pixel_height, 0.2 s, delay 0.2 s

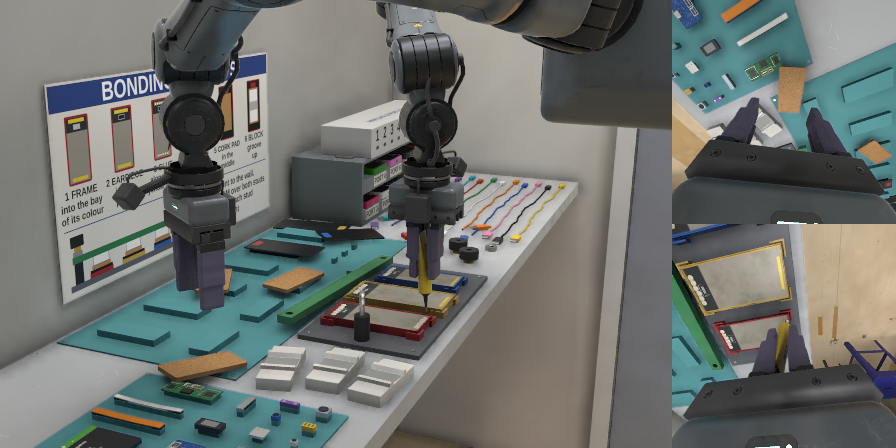R 126 391 1172, 1 100 -1, 91 -1 -40, 16. L -167 364 1009, 1 100 0, -51 0 86, 67. Base. Camera 476, 0 27 96, 100 0 0

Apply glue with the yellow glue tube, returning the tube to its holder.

R437258087500500500498 L199288112 B500500500
